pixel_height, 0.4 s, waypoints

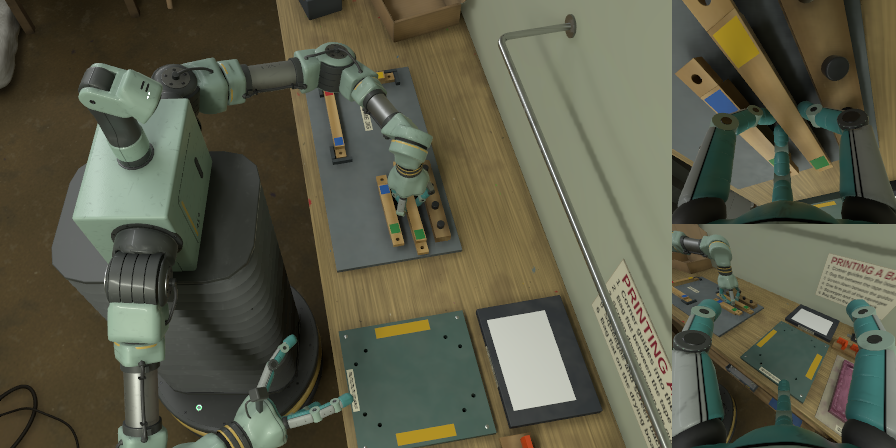R -101 1062 320, 74 25 62, 52 38 -77, 142, tips 0 -82 147, 71 41 147, -71 41 147. L 90 1323 838, 0 100 0, 98 0 18, 23, tips 0 26 146, 12 -11 142, -12 -11 142. Base. Camera 1347, -5 86 51, 100 6 0

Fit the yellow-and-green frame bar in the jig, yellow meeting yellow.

R315383285500500500500 L406187077498500493485t500485495i499510498m501511497 B500500500
